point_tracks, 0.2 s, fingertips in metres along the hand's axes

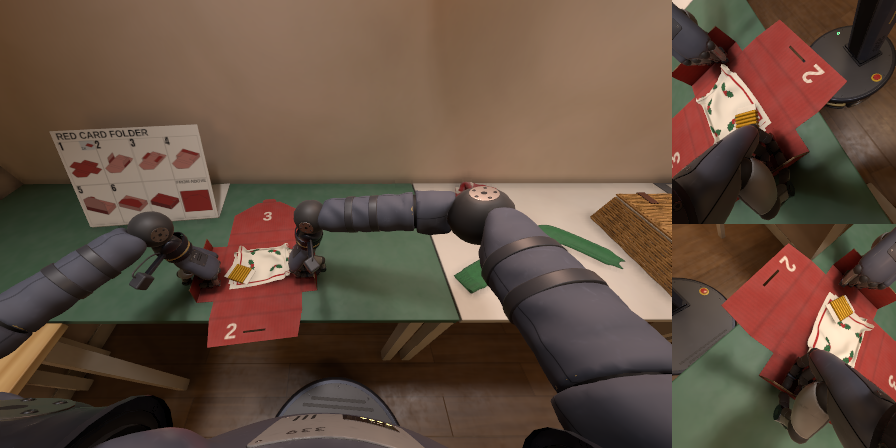R -54 142 635, 46 55 70, -88 38 28, 0, tips 18 37 105, 19 54 105, 7 44 65, -10 41 58, -21 40 53. L -372 169 611, -46 63 63, -88 -23 -42, 0, tips 18 -37 105, 20 -53 104, 6 -44 65, -10 -41 59, -21 -40 52. Base. Camera 581, 0 -66 -75
0: (290.5, 254.1, 0.552)
1: (319.0, 272.1, 0.632)
2: (313.0, 274.3, 0.638)
3 thumb: (0.018, 0.037, 0.105)
4 index: (0.019, 0.054, 0.105)
5 middle: (0.007, 0.044, 0.065)
6 ring: (-0.010, 0.041, 0.058)
7 little: (-0.021, 0.040, 0.053)
10: (203.0, 262.0, 0.536)
11: (194.6, 284.4, 0.607)
12: (202.9, 285.3, 0.615)
13 thumb: (0.018, -0.037, 0.105)
14 index: (0.020, -0.053, 0.104)
15 middle: (0.006, -0.044, 0.065)
16 ring: (-0.010, -0.041, 0.059)
17 little: (-0.021, -0.040, 0.052)
base: (0.000, 0.000, 0.000)

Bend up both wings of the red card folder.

0: (290.1, 254.2, 0.552)
1: (318.5, 272.2, 0.633)
2: (312.5, 274.4, 0.639)
3 thumb: (0.018, 0.039, 0.104)
4 index: (0.018, 0.057, 0.106)
5 middle: (0.007, 0.045, 0.063)
6 ring: (-0.010, 0.042, 0.056)
7 little: (-0.021, 0.041, 0.051)
10: (203.9, 261.9, 0.536)
11: (195.7, 284.3, 0.608)
12: (203.9, 285.2, 0.616)
13 thumb: (0.018, -0.039, 0.104)
14 index: (0.019, -0.058, 0.106)
15 middle: (0.006, -0.045, 0.063)
16 ring: (-0.011, -0.042, 0.057)
